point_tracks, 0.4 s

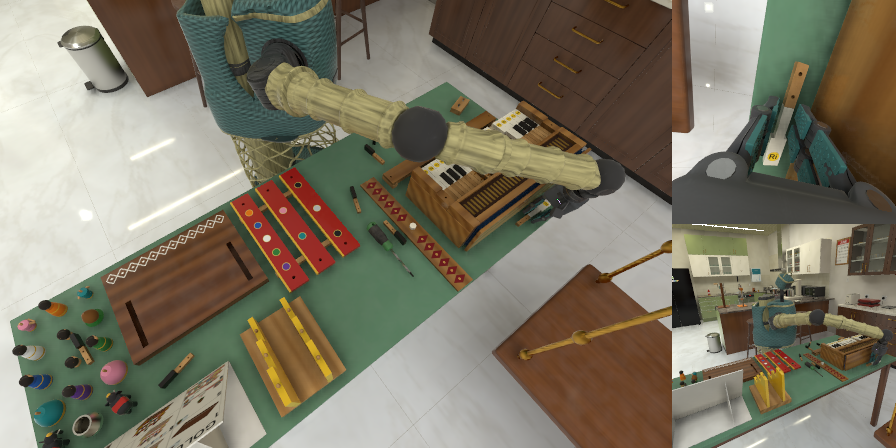R 619 -37 1005, -11 33 94, -54 -81 22, 24. Base. Camera 890, -1 -49 -87
0: (565.5, 195.0, 0.893)
1: (540.3, 216.7, 1.000)
2: (530.6, 205.2, 1.010)
base: (0.000, 0.000, 0.000)

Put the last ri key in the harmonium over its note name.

0: (564.9, 195.1, 0.895)
1: (537.9, 214.4, 1.004)
2: (532.1, 207.6, 1.010)
